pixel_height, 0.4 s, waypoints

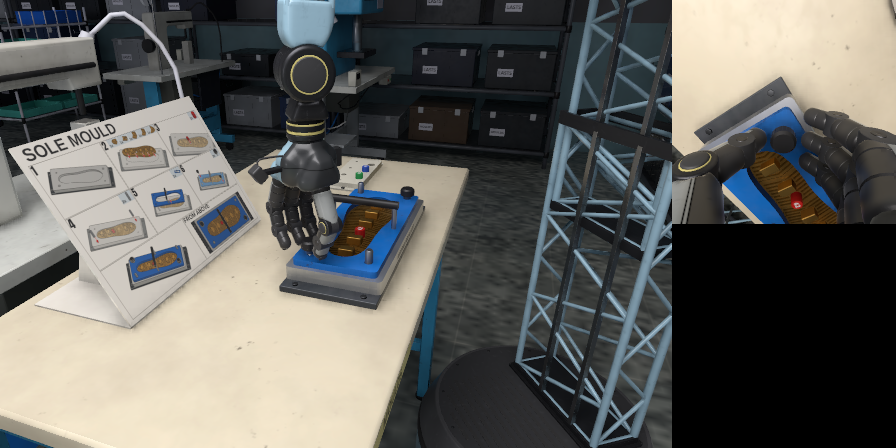R -46 377 764, 1 100 0, -59 0 81, 40, tips 0 -33 176, 30 31 178, 0 31 179, -30 30 178. Camera 454, 0 42 91, 100 0 0

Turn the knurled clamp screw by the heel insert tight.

R308238077500387500501t500499500i500500500m500500500r500500500
